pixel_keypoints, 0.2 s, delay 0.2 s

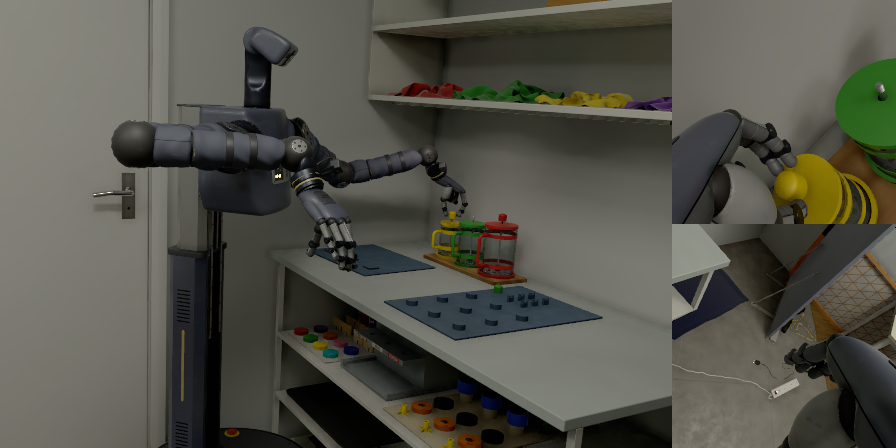R -10 66 1398, -6 98 19, 69 17 -70, 96, tips 15 -12 123, 21 106 124, 4 106 125, -13 107 122, -28 104 102. L 407 -39 2452, -5 98 19, -97 -1 -25, 29, tips 15 -25 124, 24 -69 125, 7 -69 125, -10 -41 60, -22 -40 53. Base. Camera 565, 5 -98 -19

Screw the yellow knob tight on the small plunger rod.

R497459500 L617431501612484492617480509t500501500i500500500m500500500r500500503l501501506 B500500500
